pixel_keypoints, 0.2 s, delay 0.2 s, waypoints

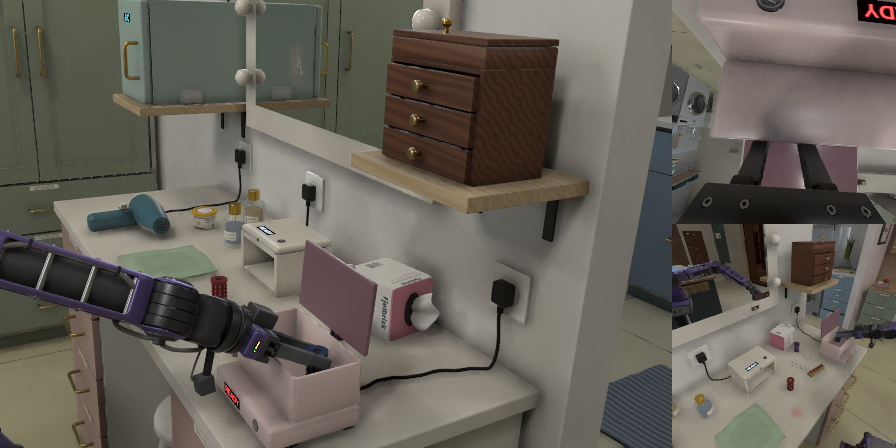R -31 191 1005, 73 35 59, -51 -30 81, 32. Camera 594, 4 -95 -31

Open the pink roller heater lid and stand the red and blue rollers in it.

R412672502481707515474698489
